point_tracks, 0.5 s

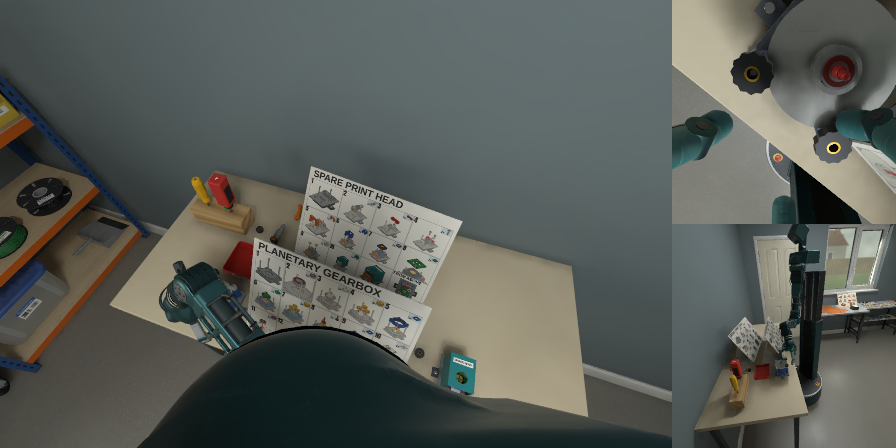R -335 237 764, 0 56 83, 99 8 -5, 80, tips 0 -48 152, 42 24 153, -41 24 152. Base. Camera 861, 0 -57 -82
0: (184.1, 299.3, 0.665)
1: (184.5, 314.0, 0.767)
2: (222.6, 317.9, 0.761)
3: (0.000, -0.048, 0.152)
4: (0.042, 0.024, 0.153)
5: (-0.041, 0.024, 0.152)
base: (0.000, 0.000, 0.000)

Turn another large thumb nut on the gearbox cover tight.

0: (174.6, 318.2, 0.643)
1: (176.8, 330.9, 0.744)
2: (215.4, 335.1, 0.739)
4: (0.040, 0.023, 0.152)
5: (-0.042, 0.024, 0.152)
